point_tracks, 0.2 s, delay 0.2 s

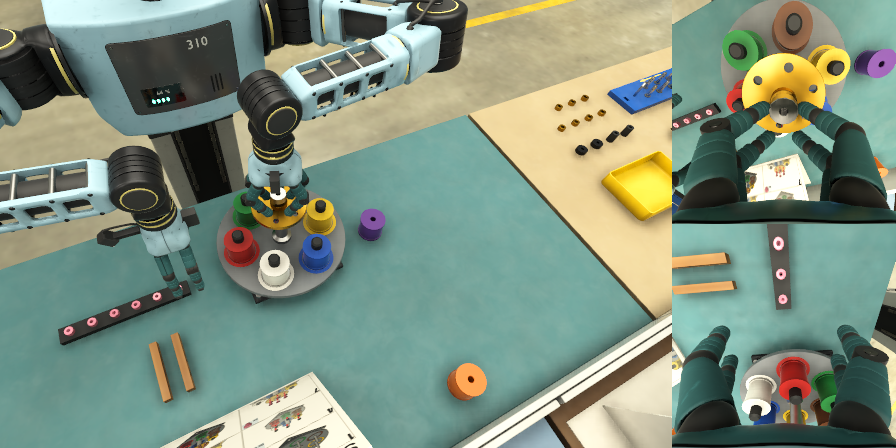R -278 59 712, -7 53 85, -38 -80 47, 112, tips 19 -64 131, 19 64 131, -19 64 131, -19 -63 132. L -102 -39 706, -7 53 85, 99 -3 10, 26, tips 19 21 131, 19 -21 131, -19 -18 130, -19 17 130. Base. Camera 783, 7 -53 -84
0: (159.3, 219.7, 0.611)
1: (187.5, 287.8, 0.682)
2: (172.7, 226.3, 0.743)
3: (0.019, -0.064, 0.131)
4: (0.019, 0.064, 0.131)
5: (-0.019, 0.064, 0.131)
6: (-0.019, -0.063, 0.132)
10: (273.4, 155.8, 0.604)
11: (290.6, 200.8, 0.708)
12: (264.3, 201.5, 0.704)
13: (0.019, 0.021, 0.131)
14: (0.019, -0.021, 0.131)
15: (-0.019, -0.018, 0.130)
16: (-0.019, 0.017, 0.130)
base: (0.000, 0.000, 0.000)

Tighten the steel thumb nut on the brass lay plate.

0: (159.4, 219.8, 0.611)
1: (187.5, 287.9, 0.682)
2: (172.7, 226.4, 0.743)
3: (0.019, -0.065, 0.131)
6: (-0.019, -0.064, 0.131)
10: (262.3, 151.3, 0.609)
11: (271.8, 203.2, 0.704)
12: (264.2, 191.5, 0.716)
13: (0.019, 0.009, 0.128)
14: (0.019, -0.003, 0.125)
15: (-0.019, -0.004, 0.126)
16: (-0.019, 0.004, 0.126)
